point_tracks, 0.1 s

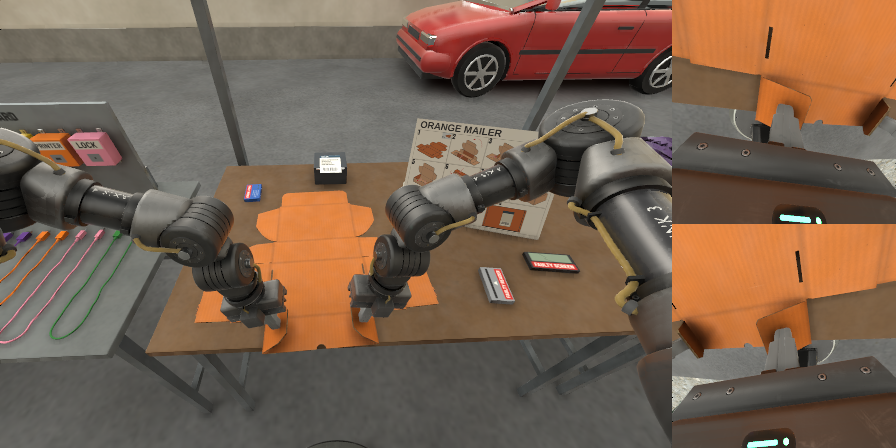R 63 201 598, -22 71 67, 97 9 22, 0. L -133 212 588, 23 68 69, 97 -22 -10, 0. Base. Camera 615, 0 -71 -70
0: (382.0, 283.9, 0.518)
1: (359.2, 314.4, 0.596)
2: (367.9, 314.6, 0.601)
10: (248.3, 293.4, 0.504)
11: (277.7, 320.6, 0.587)
12: (268.9, 322.3, 0.589)
base: (0.000, 0.000, 0.000)

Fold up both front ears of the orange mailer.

0: (375.8, 289.9, 0.531)
1: (352.4, 319.0, 0.607)
2: (361.4, 319.3, 0.613)
10: (256.3, 298.5, 0.518)
11: (285.1, 323.9, 0.600)
12: (276.6, 325.7, 0.602)
